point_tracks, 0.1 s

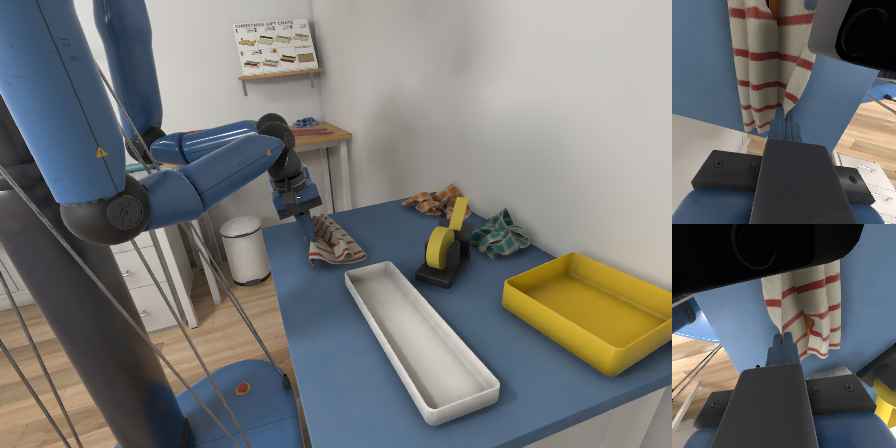R -59 29 767, 26 85 46, 92 -36 13, 2. L -88 -26 883, 26 85 45, -93 35 -14, 3. Base. Camera 397, -10 -90 -42
0: (291.8, 188.0, 0.712)
1: (304.2, 237.4, 0.766)
2: (313.5, 233.8, 0.769)
10: (286.1, 170.6, 0.828)
11: (296.9, 214.7, 0.881)
12: (305.1, 211.7, 0.884)
base: (0.000, 0.000, 0.000)

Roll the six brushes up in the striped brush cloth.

0: (286.1, 192.8, 0.713)
1: (301.7, 241.0, 0.767)
2: (309.8, 237.5, 0.770)
10: (281.4, 175.4, 0.831)
11: (294.1, 218.8, 0.884)
12: (303.0, 215.0, 0.887)
